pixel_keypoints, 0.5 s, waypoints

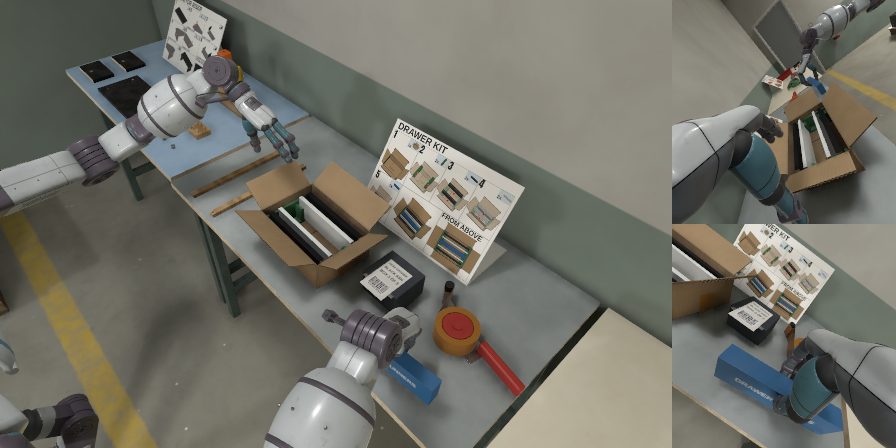R 122 276 1008, -1 69 72, 69 -52 51, 28, tips 22 33 153, 30 81 154, 6 82 154. L -179 -205 1310, 27 73 63, -74 -26 62, 119, tips 21 14 152, 30 -130 153, 6 -130 154. Base. Camera 1009, 0 -70 -71

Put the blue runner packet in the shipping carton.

R561551460551612467560599459t502520495i499486496m500493498 L421335500t500499500i500500500m500500500 B500500500
